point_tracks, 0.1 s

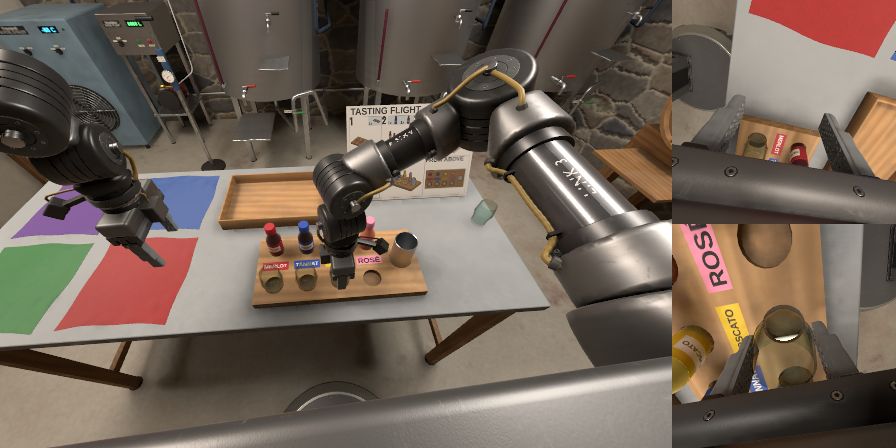R 10 122 614, 0 63 77, 11 77 -63, 56. L -344 38 495, 0 63 77, -12 -77 63, 76. Base. Camera 618, 0 -63 -77
0: (339.7, 244.9, 0.521)
1: (337.2, 259.1, 0.638)
2: (341.0, 286.3, 0.590)
10: (123.4, 199.7, 0.402)
11: (170.2, 223.6, 0.525)
12: (154.9, 262.8, 0.464)
base: (0.000, 0.000, 0.000)

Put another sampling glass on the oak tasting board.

0: (339.6, 246.2, 0.525)
1: (337.2, 260.9, 0.640)
2: (340.7, 286.3, 0.596)
10: (123.4, 199.7, 0.402)
11: (170.3, 223.6, 0.525)
12: (155.0, 262.8, 0.464)
